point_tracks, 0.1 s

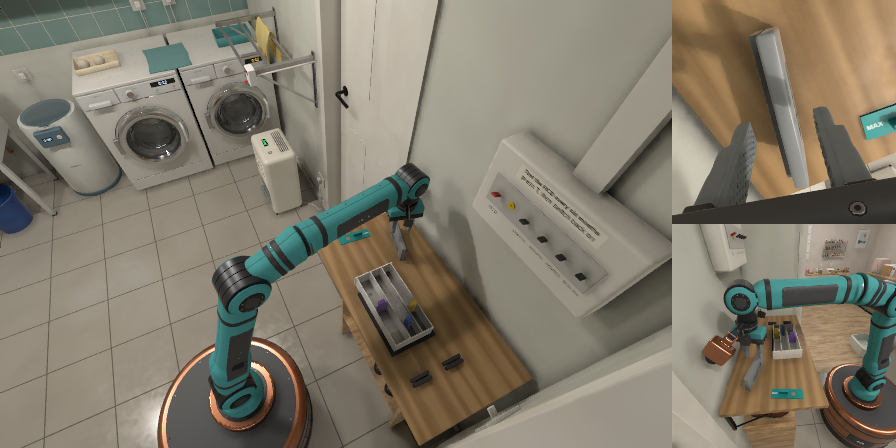R 222 13 1185, 2 61 79, -99 14 -9, 44. Camera 1066, -1 -61 -79
0: (405.1, 203.8, 1.091)
1: (409.1, 225.5, 1.188)
2: (390.9, 228.2, 1.183)

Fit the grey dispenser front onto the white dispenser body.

0: (403.8, 205.3, 1.113)
1: (405.9, 226.9, 1.211)
2: (391.4, 228.8, 1.206)
